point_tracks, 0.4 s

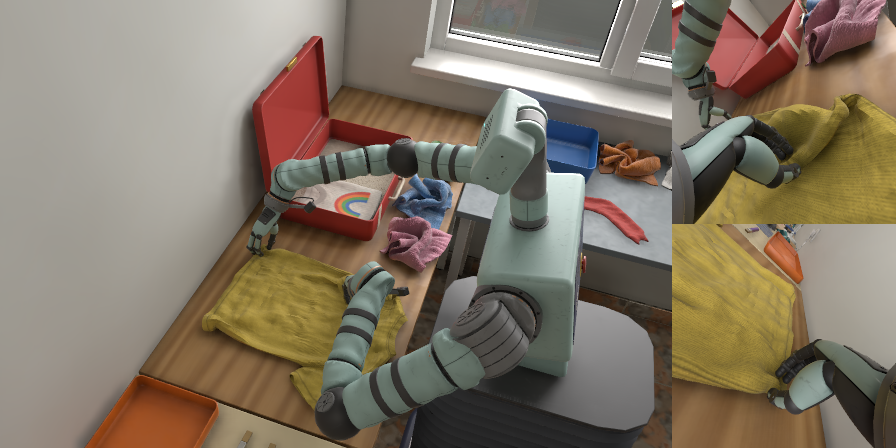R -181 64 1655, -5 75 66, -70 45 -56, 17, tips 13 26 103, 17 56 105, 3 57 104. L 45 190 1524, -4 74 67, 37 63 -68, 15, tips 13 -27 104, 18 -53 104, 4 -56 105. Base. Camera 1171, 4 -74 -67
0: (262.7, 212.6, 1.575)
1: (269.5, 244.8, 1.665)
2: (258.4, 251.7, 1.645)
3: (0.013, 0.026, 0.103)
4: (0.017, 0.056, 0.105)
5: (0.003, 0.057, 0.104)
10: (357.4, 268.2, 1.443)
11: (356.9, 309.2, 1.512)
12: (351.1, 298.5, 1.535)
13: (0.013, -0.027, 0.104)
14: (0.018, -0.053, 0.104)
15: (0.004, -0.056, 0.105)
base: (0.000, 0.000, 0.000)

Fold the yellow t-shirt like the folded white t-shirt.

0: (260.8, 214.1, 1.573)
1: (265.4, 247.8, 1.658)
2: (259.4, 251.5, 1.647)
3: (0.016, 0.052, 0.092)
4: (0.017, 0.037, 0.098)
5: (0.004, 0.046, 0.101)
10: (357.3, 268.1, 1.443)
11: (355.6, 306.9, 1.517)
12: (352.3, 300.8, 1.530)
13: (0.016, -0.052, 0.093)
14: (0.017, -0.037, 0.099)
15: (0.004, -0.046, 0.101)
